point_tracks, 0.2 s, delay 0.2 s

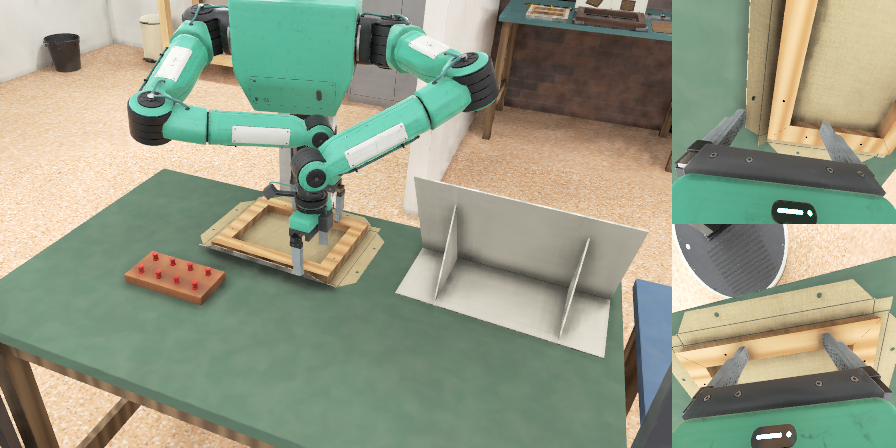R -48 -36 1454, -3 84 54, 91 25 -34, 110. L -54 66 1260, -2 84 54, 42 -49 77, 110. Base. Camera 784, 3 -84 -54
0: (316.5, 166.1, 1.390)
1: (293.1, 202.7, 1.476)
2: (339.3, 215.0, 1.432)
10: (310.1, 206.2, 1.195)
11: (323.4, 238.1, 1.310)
12: (296.4, 269.4, 1.210)
base: (0.000, 0.000, 0.000)

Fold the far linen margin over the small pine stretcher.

0: (316.1, 168.7, 1.393)
1: (292.8, 204.9, 1.480)
2: (338.9, 217.4, 1.436)
10: (315.3, 198.7, 1.210)
11: (328.3, 230.3, 1.326)
12: (302.0, 261.1, 1.227)
